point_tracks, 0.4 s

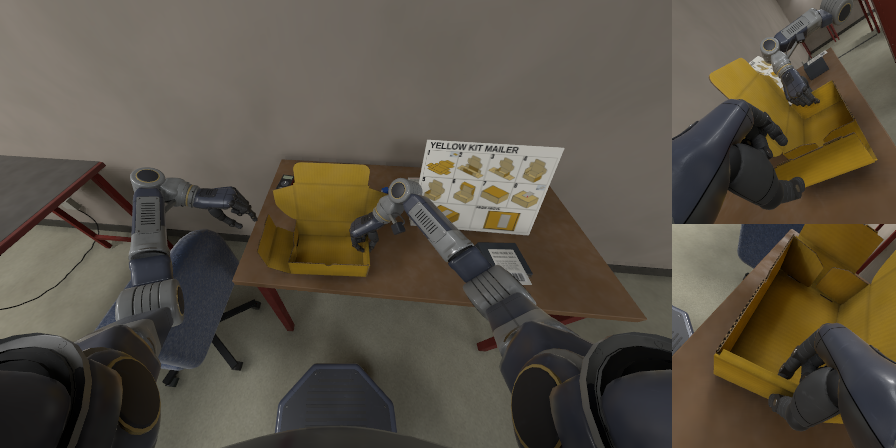R 87 83 727, 9 75 65, -99 2 11, 3, tips 13 28 123, 19 46 119, 6 46 63, -10 44 55, -22 42 50. L -260 -8 647, 47 57 68, -88 36 31, 26, tips 15 -18 124, 15 -75 125, 6 -44 75, -10 -40 66, -22 -40 59. Base. Head 0 52. Camera 665, 0 -62 -78
0: (361.5, 220.5, 0.649)
1: (365.3, 248.6, 0.726)
2: (358.3, 248.6, 0.729)
3: (0.013, 0.028, 0.123)
4: (0.019, 0.046, 0.119)
5: (0.006, 0.046, 0.063)
6: (-0.010, 0.044, 0.055)
7: (-0.022, 0.042, 0.050)
10: (209.7, 193.2, 0.566)
11: (239.1, 223.3, 0.654)
12: (251.1, 217.4, 0.640)
13: (0.015, -0.018, 0.124)
14: (0.015, -0.075, 0.125)
15: (0.006, -0.044, 0.075)
16: (-0.010, -0.040, 0.066)
17: (-0.022, -0.040, 0.059)
base: (0.000, 0.000, 0.000)
head: (-0.001, 0.899)

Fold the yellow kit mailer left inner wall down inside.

0: (361.7, 222.1, 0.655)
1: (364.8, 250.1, 0.731)
2: (358.6, 250.1, 0.733)
3: (0.019, 0.062, 0.109)
4: (0.021, 0.030, 0.109)
5: (0.006, 0.045, 0.063)
6: (-0.010, 0.044, 0.056)
7: (-0.021, 0.042, 0.050)
10: (211.7, 199.9, 0.582)
11: (241.0, 228.2, 0.670)
12: (253.0, 222.0, 0.654)
13: (0.015, -0.016, 0.124)
14: (0.015, -0.077, 0.125)
